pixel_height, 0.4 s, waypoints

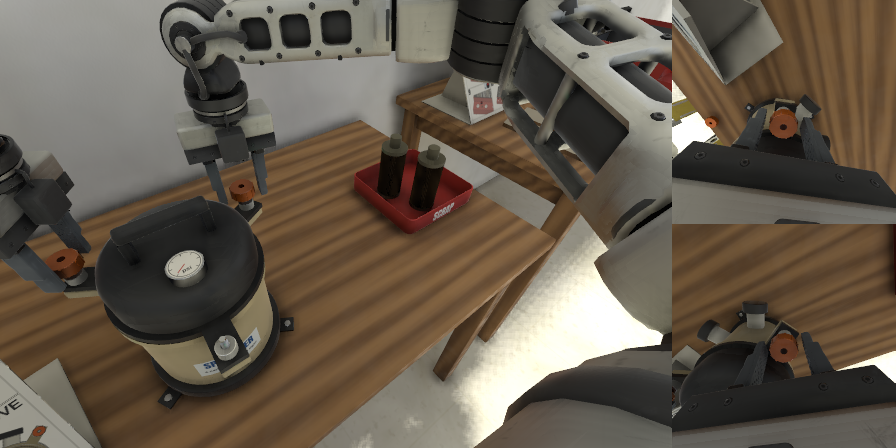R -138 306 380, 0 100 0, 92 0 40, 48. L -323 309 245, 0 100 -1, -3 1 100, 48. Base. Camera 507, 0 70 71, 100 0 0

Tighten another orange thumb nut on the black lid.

R241189200500438500500 L064262198501438500500 B500500500
